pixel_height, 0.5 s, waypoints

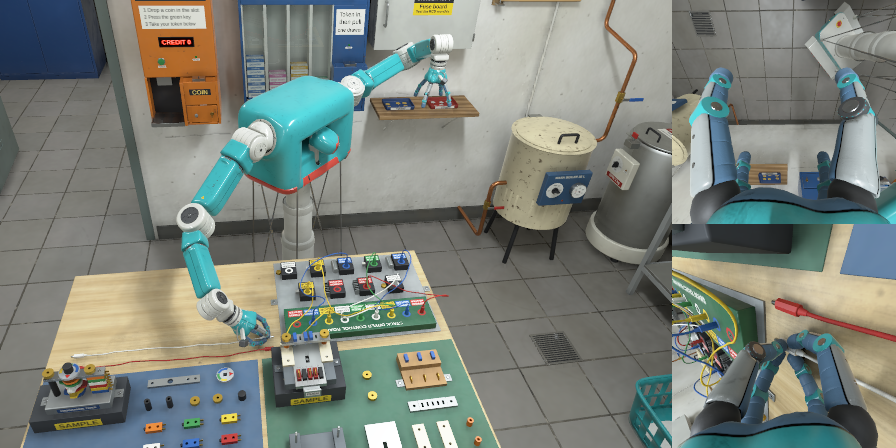R -158 1250 1083, 64 75 16, -68 47 56, 6, tips 0 -5 123, 14 0 121, 0 15 122, -7 0 123. L 414 843 1946, 0 100 0, -59 0 -81, 126, tips 0 73 123, 73 0 123, 0 -73 123, -73 0 123. Base. Camera 1267, 3 60 80, 100 -4 0

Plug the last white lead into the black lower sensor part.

R264333022500500500495t500512494i490500495m500488494r514500491 L431098424 B500500501
